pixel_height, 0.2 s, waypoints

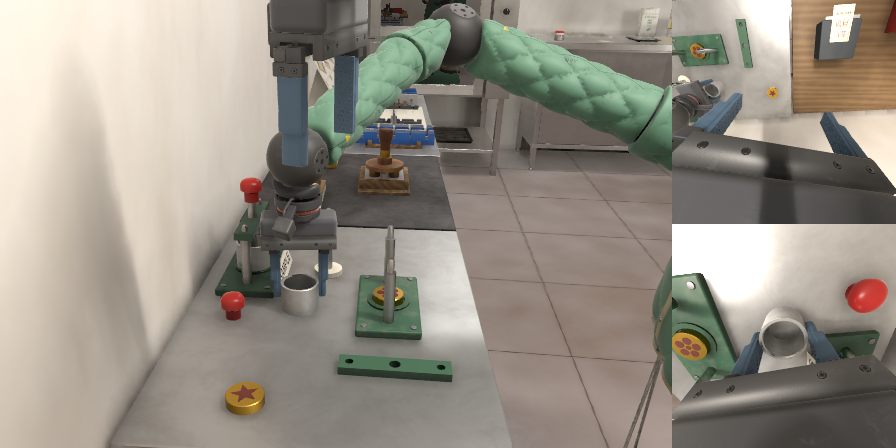R -51 457 850, 0 100 0, -100 0 -5, 58. L -11 140 554, 0 100 0, -35 0 -94, 110. Camera 491, 0 38 92, 100 -1 0

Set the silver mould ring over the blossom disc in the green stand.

R318263074501500500490 L322134351500500500500
